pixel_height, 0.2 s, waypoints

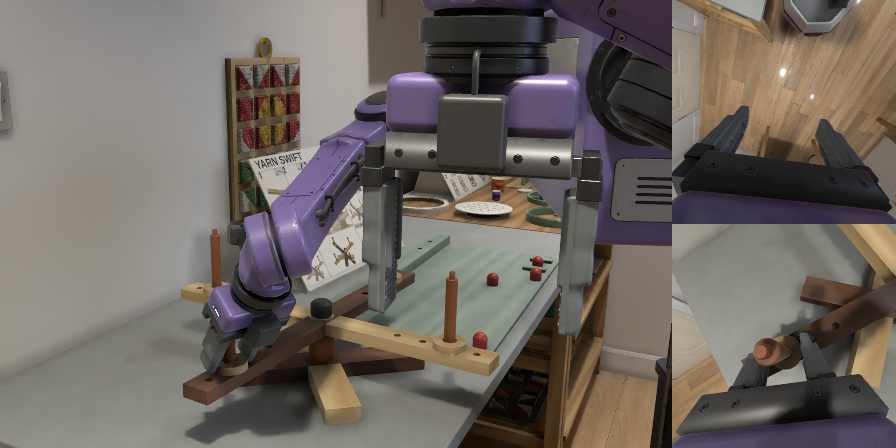R -136 381 842, -36 82 45, 78 0 62, 45. L 78 136 381, 0 100 0, 95 0 -32, 94. Base. Camera 490, 0 24 97, 100 0 0

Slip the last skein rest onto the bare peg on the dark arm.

R228353109500501500490 L471295354500501500500 B500500500
